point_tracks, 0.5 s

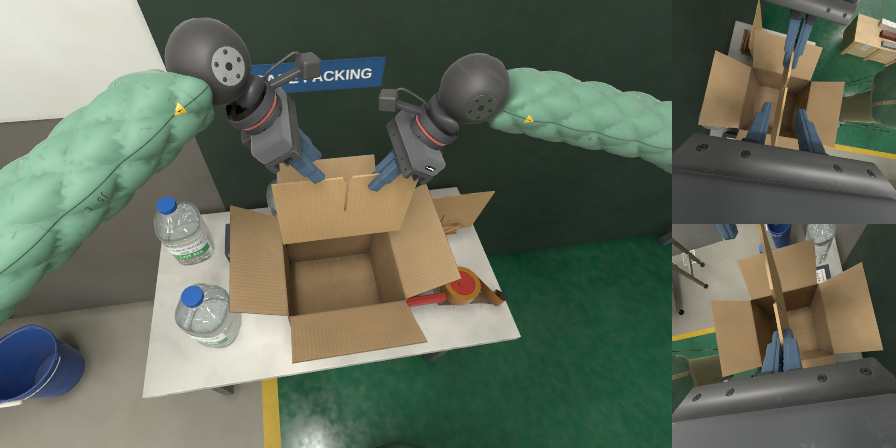R 69 -74 600, -55 51 66, -16 -84 52, 3. L -34 -93 538, 50 39 77, 15 84 -52, 34. Camera 1014, 3 -53 -85
0: (424.7, 133.7, 0.520)
1: (376.2, 185.8, 0.594)
2: (373.4, 175.6, 0.606)
10: (262.1, 114.6, 0.445)
11: (315.1, 176.9, 0.524)
12: (311.1, 150.8, 0.552)

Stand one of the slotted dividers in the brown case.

0: (424.7, 133.7, 0.520)
1: (376.1, 185.1, 0.595)
2: (373.6, 176.1, 0.605)
10: (274.4, 125.8, 0.463)
11: (323.8, 184.2, 0.542)
12: (319.4, 158.4, 0.570)
